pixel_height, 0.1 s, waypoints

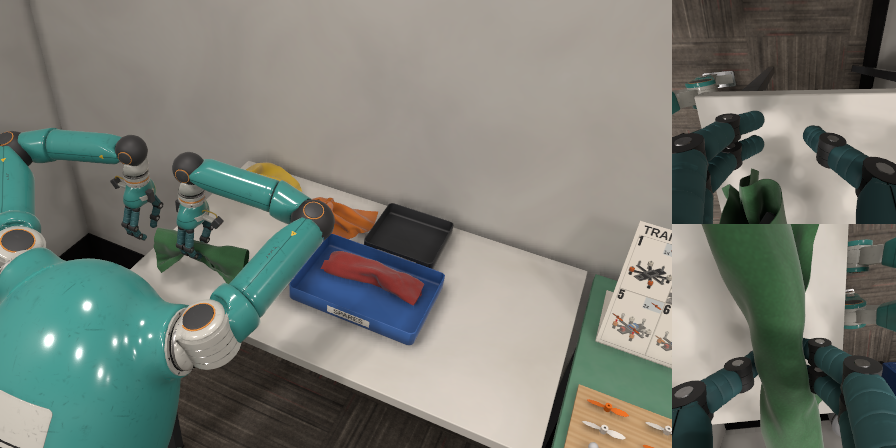R -285 1053 1158, -1 100 -3, -48 -3 -88, 14, tips 0 -22 144, 12 9 146, -12 9 146. L -431 1072 1257, 1 100 1, 50 -1 87, 32, tips 0 25 146, 12 -24 147, -12 -24 147. Base. Camera 1163, 3 64 77, 100 -5 0

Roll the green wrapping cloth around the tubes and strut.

R196249111500500500486t500515495i500488495m500488495 L146227090501499500499t500500500i500500500m500500500 B500500500
